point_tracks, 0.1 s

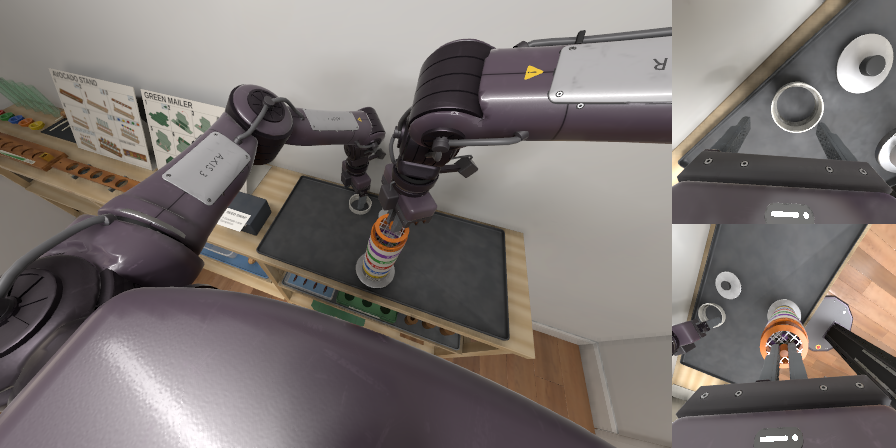R 124 -2 472, 0 54 84, 25 82 -52, 12. L 63 -102 789, 0 54 84, 42 77 -49, 95. Base. Camera 672, 0 -53 -85
0: (409.4, 182.8, 0.371)
1: (390.8, 216.0, 0.481)
2: (396.6, 228.3, 0.464)
10: (355.5, 168.8, 0.688)
11: (360.5, 206.0, 0.761)
12: (345.6, 183.0, 0.817)
base: (0.000, 0.000, 0.000)

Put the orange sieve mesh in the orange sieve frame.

0: (407.9, 185.5, 0.375)
1: (390.1, 218.4, 0.484)
2: (395.1, 229.2, 0.469)
10: (359.2, 170.5, 0.688)
11: (363.9, 207.5, 0.761)
12: (348.8, 184.4, 0.817)
